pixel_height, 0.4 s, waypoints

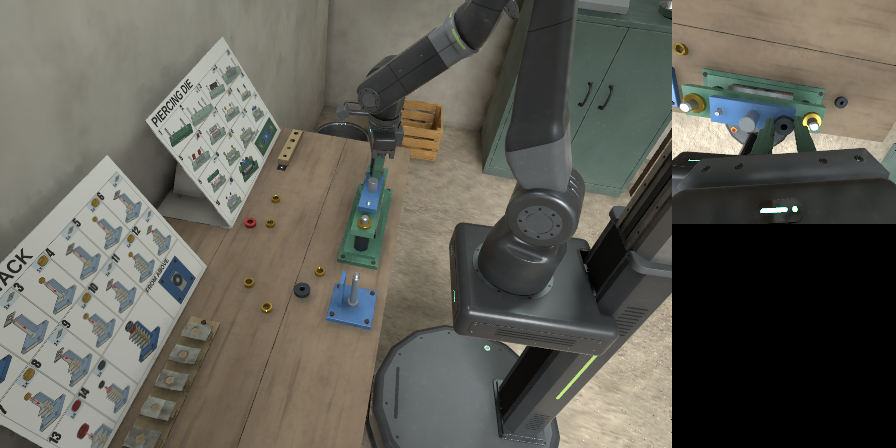R 130 645 837, -1 100 0, -4 0 100, 27. Base. Camera 775, 4 70 71, 100 -6 0

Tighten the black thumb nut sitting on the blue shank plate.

R375169130500518499515 B500500500
